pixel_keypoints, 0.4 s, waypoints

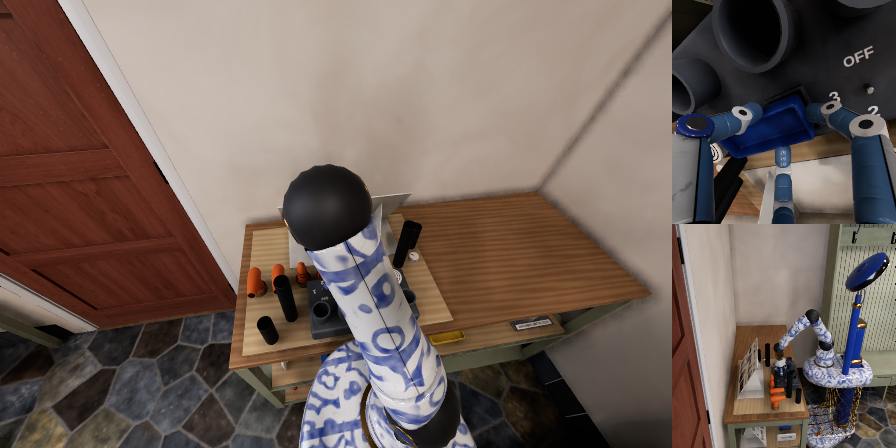R 39 176 762, 25 72 65, -62 -40 67, 48, tips 0 -32 146, 27 15 145, -29 16 146. Base. Camera 779, 0 -69 -73

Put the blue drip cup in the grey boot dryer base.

R501548502516591512505576498t500509497i493495497m511491496 B500500500
